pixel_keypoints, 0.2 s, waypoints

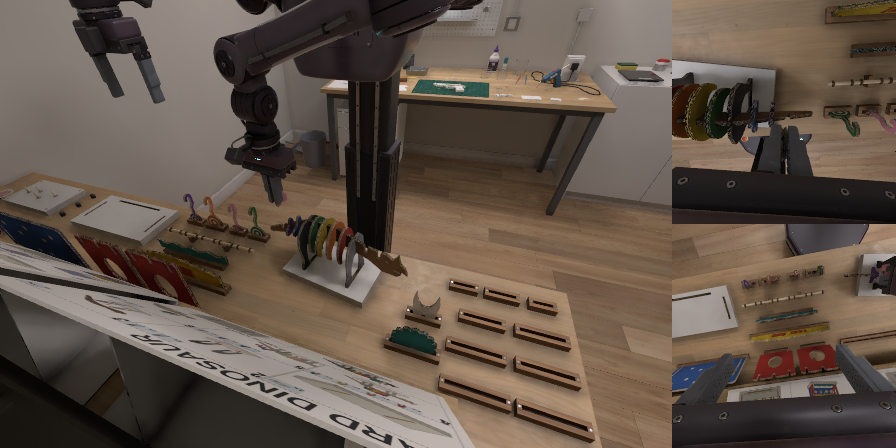R -389 -255 594, 5 77 64, 90 24 -36, 110. L -137 -61 690, 5 77 64, -87 -28 41, 6. Base. Camera 586, -5 -77 -64

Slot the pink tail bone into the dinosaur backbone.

R268194499 L425389511433460508440463512 B500500500
